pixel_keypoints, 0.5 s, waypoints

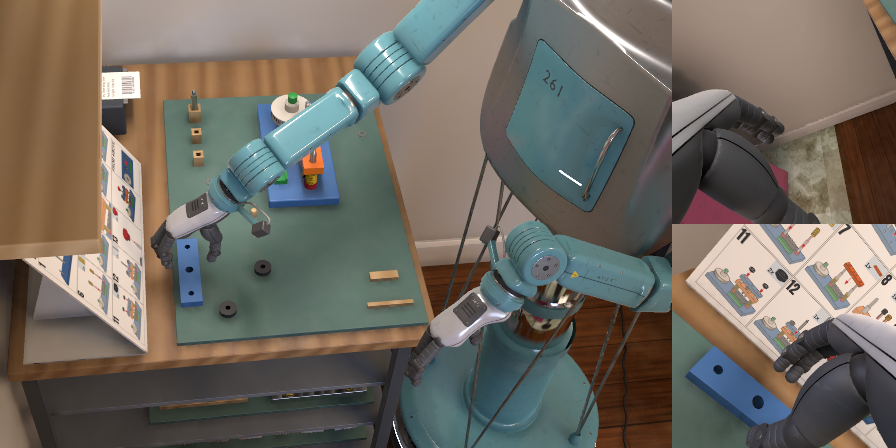R -245 55 1604, -11 65 75, -98 6 -19, 55, tips 15 12 125, 24 82 126, 6 82 125. L 160 195 1413, -8 65 76, 83 -37 41, 96, tips 15 12 123, 21 -106 124, 4 -106 125. Base. Camera 2105, 8 -65 -76

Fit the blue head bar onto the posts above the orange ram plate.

R355481504378550504331554503t499499500i500500500m500500500 L621625500 B500500500
